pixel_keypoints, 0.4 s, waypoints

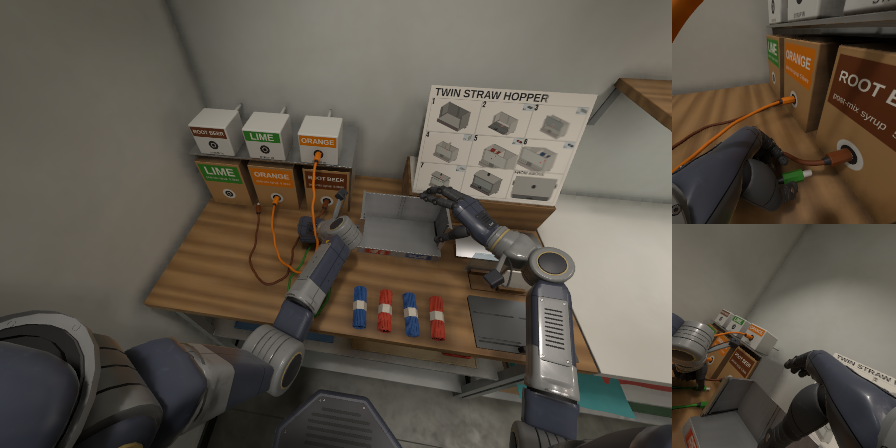R 233 -15 622, -50 0 86, -34 -92 -20, 96, tips 15 -12 123, 21 106 124, 4 106 125, -13 107 122, -28 104 102. L -65 6 837, 11 7 99, 98 15 -12, 14, tips 15 -27 125, 15 -67 126, 7 -44 74, -10 -41 66, -22 -39 59. Base. Camera 675, 0 -64 -77

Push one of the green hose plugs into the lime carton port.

R643488500601521500588456500t500500500r500500500 L471501515485506512473503514t500500500i499494501m499500500r500500499l500500500 B500500500
